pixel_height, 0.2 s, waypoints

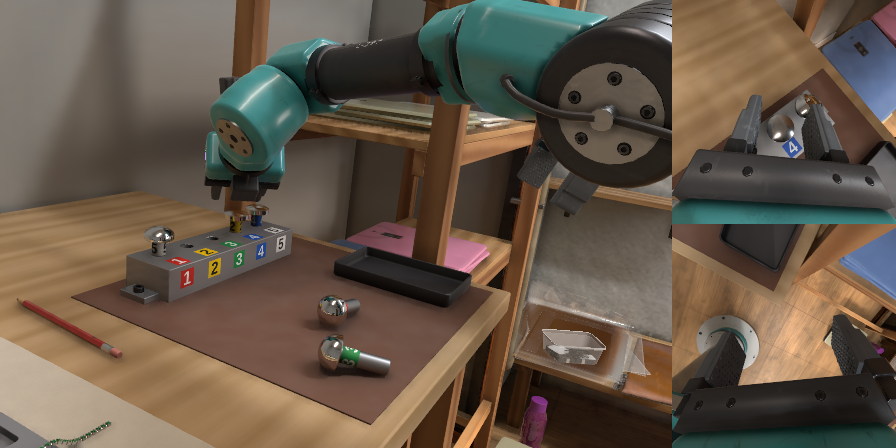R 304 128 765, -38 92 6, -13 -12 98, 94. L -120 174 786, -22 59 78, 97 1 26, 45. Camera 281, 3 26 96, 99 -11 0

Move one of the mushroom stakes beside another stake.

R548187153 L236184107500500500500
